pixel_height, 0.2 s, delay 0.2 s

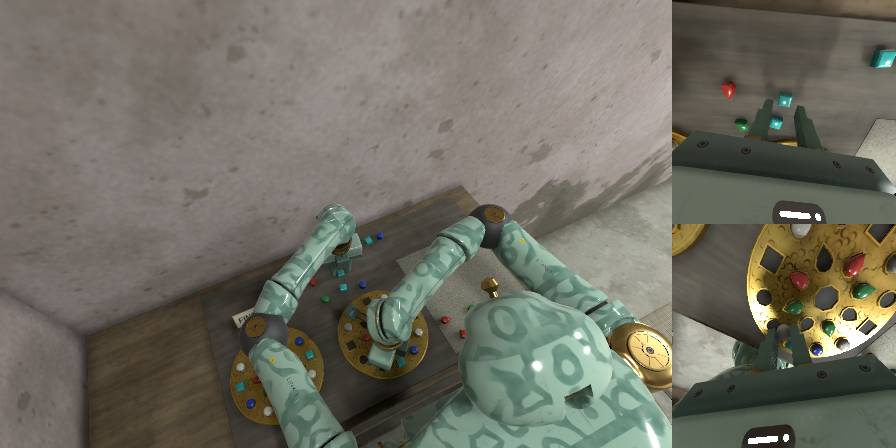R 57 860 260, 0 100 0, 37 0 93, 18. L -44 874 496, -1 100 0, 97 1 26, 31. Base. Camera 928, -5 80 60, 100 6 0

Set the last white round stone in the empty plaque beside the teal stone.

R381361066499498501482 L339267051500498500500 B500500500
